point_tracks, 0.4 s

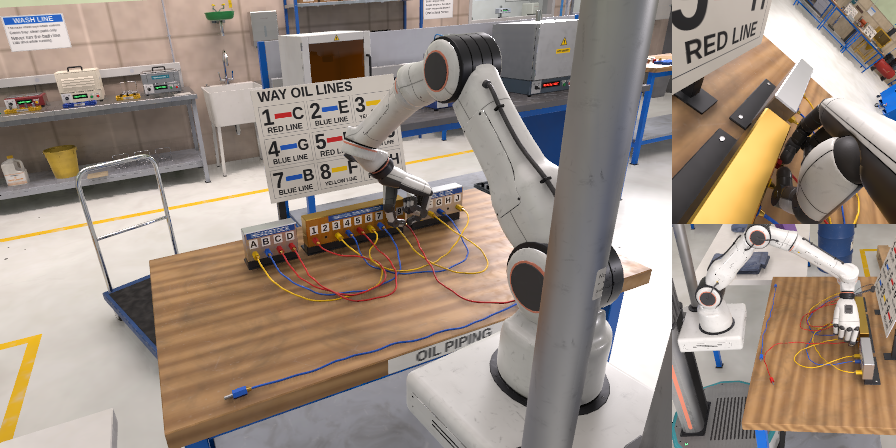R 195 7 1297, 8 93 37, 91 -21 34, 0, tips 22 53 155, 26 80 157, 9 64 89, -14 61 79, -32 60 72. Base. Camera 590, -6 -91 -41
0: (404.6, 184.1, 1.252)
1: (402.5, 226.4, 1.294)
2: (408.7, 224.8, 1.300)
3: (0.022, 0.053, 0.155)
4: (0.026, 0.080, 0.157)
5: (0.009, 0.064, 0.089)
6: (-0.014, 0.061, 0.079)
7: (-0.032, 0.060, 0.072)
base: (0.000, 0.000, 0.000)

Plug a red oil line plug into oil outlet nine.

0: (404.1, 183.9, 1.254)
1: (401.5, 226.2, 1.295)
2: (408.7, 224.4, 1.303)
3: (0.024, 0.049, 0.154)
4: (0.025, 0.085, 0.156)
5: (0.008, 0.062, 0.104)
6: (-0.014, 0.059, 0.090)
7: (-0.031, 0.058, 0.081)
